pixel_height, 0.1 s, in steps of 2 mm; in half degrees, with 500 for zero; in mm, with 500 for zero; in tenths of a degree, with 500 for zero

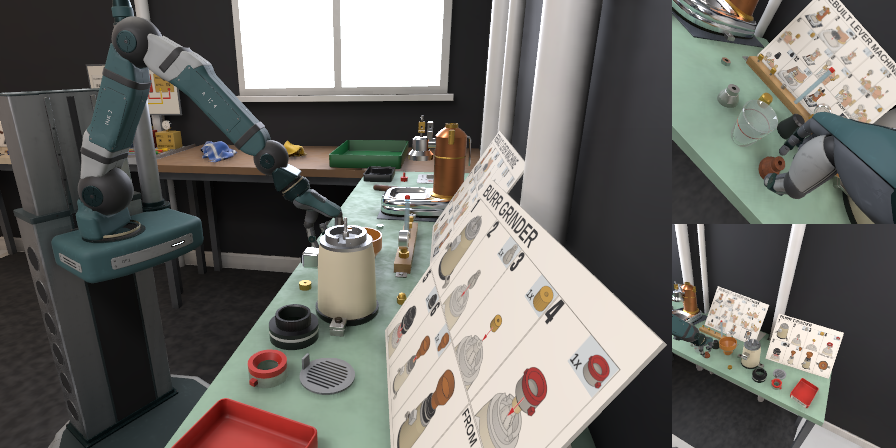R -32 392 991, 0 100 0, 100 0 -10, 20, tips 16 23 124, 15 72 126, 6 43 71. Base. Camera 1225, -1 33 95, 100 2 0

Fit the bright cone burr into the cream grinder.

R325232430500500500499t500500500i500500500m500501503 B500500500
